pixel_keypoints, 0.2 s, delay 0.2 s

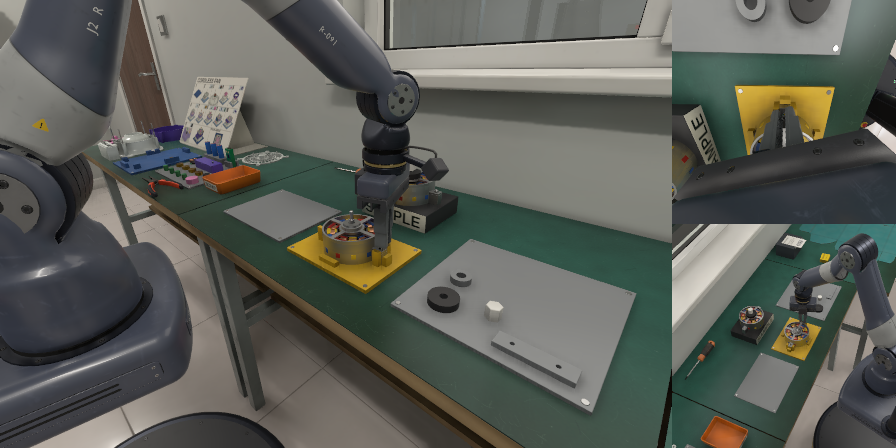R 79 23 579, 4 89 45, -46 42 -79, 8. Base. Camera 343, -6 -89 -45

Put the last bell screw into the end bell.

R548422506548519500544527511
